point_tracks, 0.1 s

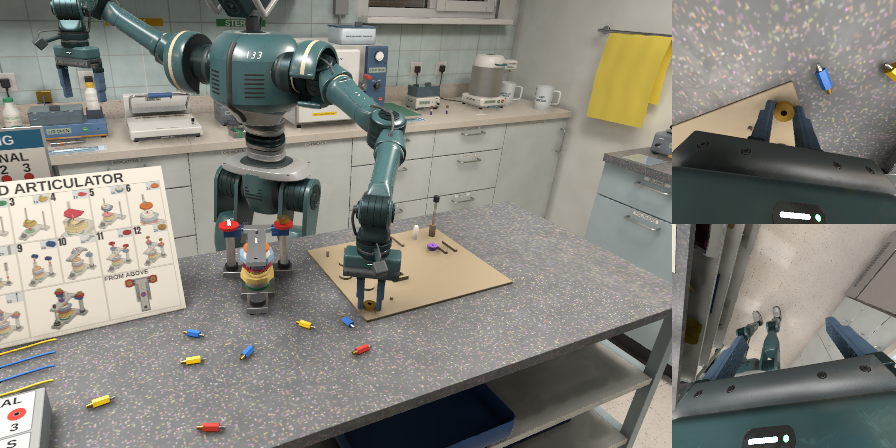R -657 -338 1271, -3 90 43, -92 -20 35, 110. L 70 164 1008, -2 90 43, -99 -9 13, 26. Base. Camera 600, 3 -90 -43
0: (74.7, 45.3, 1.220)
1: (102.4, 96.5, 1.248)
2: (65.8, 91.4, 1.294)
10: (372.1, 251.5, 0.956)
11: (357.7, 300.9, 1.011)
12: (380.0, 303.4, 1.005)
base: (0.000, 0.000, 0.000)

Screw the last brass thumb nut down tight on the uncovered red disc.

10: (371.6, 235.2, 0.942)
11: (363.2, 286.9, 0.996)
12: (373.4, 287.9, 0.993)
